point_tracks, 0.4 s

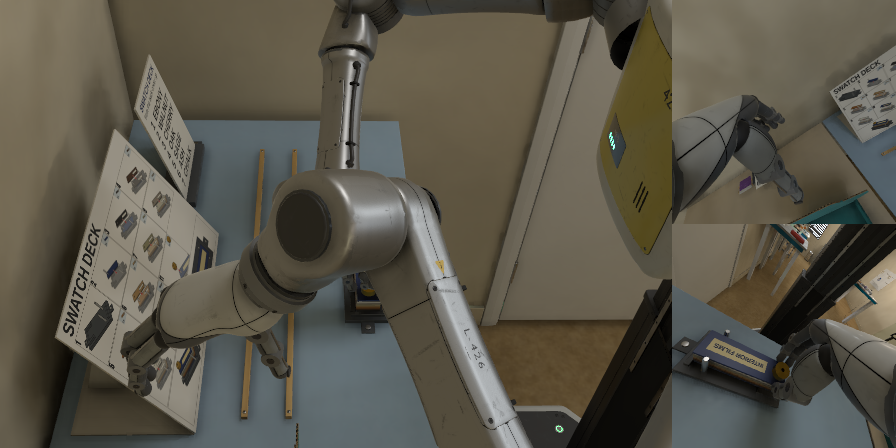R 54 107 1293, -3 69 72, 99 10 -6, 34, tips 14 26 134, 26 76 136, 7 76 135, -11 43 71. L -113 127 698, -2 69 73, 100 0 3, 104, tips 9 10 133, 25 -112 135, 6 -113 135, -11 -113 131. Base. Camera 1076, 2 -69 -73
0: (370.5, 237.7, 1.207)
1: (350.8, 283.2, 1.295)
2: (381.8, 286.4, 1.291)
3: (0.014, 0.026, 0.134)
4: (0.026, 0.076, 0.136)
5: (0.007, 0.076, 0.135)
6: (-0.011, 0.043, 0.071)
10: (200.0, 278.1, 0.611)
11: (280.4, 359.1, 0.700)
12: (147.3, 359.8, 0.696)
13: (0.009, 0.010, 0.133)
14: (0.025, -0.112, 0.135)
15: (0.006, -0.113, 0.135)
16: (-0.011, -0.113, 0.131)
base: (0.000, 0.000, 0.000)

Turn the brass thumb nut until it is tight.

0: (371.0, 239.8, 1.205)
1: (356.5, 290.8, 1.285)
2: (377.3, 281.4, 1.301)
3: (0.016, 0.031, 0.134)
4: (0.026, 0.069, 0.136)
5: (0.007, 0.068, 0.135)
10: (200.9, 278.5, 0.610)
11: (281.3, 359.4, 0.699)
12: (148.1, 360.1, 0.695)
